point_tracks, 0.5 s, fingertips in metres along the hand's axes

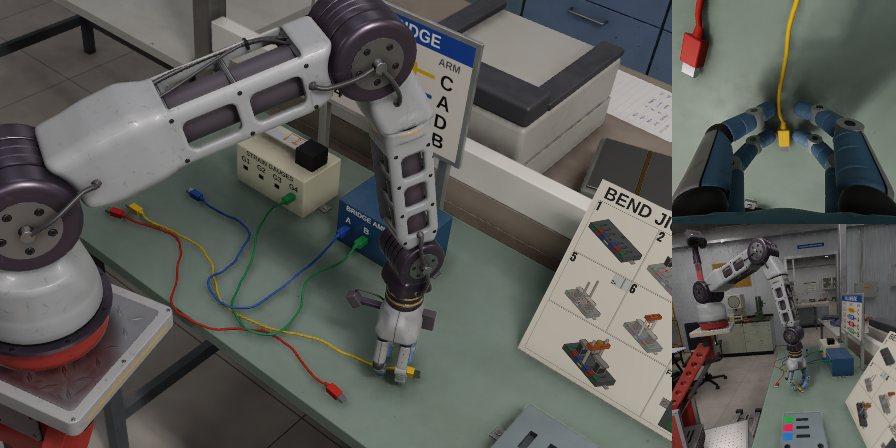R 96 230 1486, -6 76 64, 29 -60 74, 20, tips 19 -17 146, 18 19 146, -18 18 147, -18 -18 146. Base. Camera 1141, 6 -76 -64
0: (400.9, 311.4, 1.409)
1: (390.2, 371.0, 1.471)
2: (396.0, 353.9, 1.500)
3 thumb: (0.019, -0.017, 0.146)
4 index: (0.018, 0.019, 0.146)
5 middle: (-0.018, 0.018, 0.147)
6 ring: (-0.018, -0.018, 0.146)
base: (0.000, 0.000, 0.000)

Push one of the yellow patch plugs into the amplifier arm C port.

0: (400.7, 312.5, 1.409)
1: (391.2, 368.6, 1.477)
2: (394.7, 358.2, 1.495)
3 thumb: (0.019, -0.007, 0.147)
4 index: (0.018, 0.012, 0.147)
5 middle: (-0.018, 0.013, 0.147)
6 ring: (-0.018, -0.013, 0.146)
base: (0.000, 0.000, -0.001)
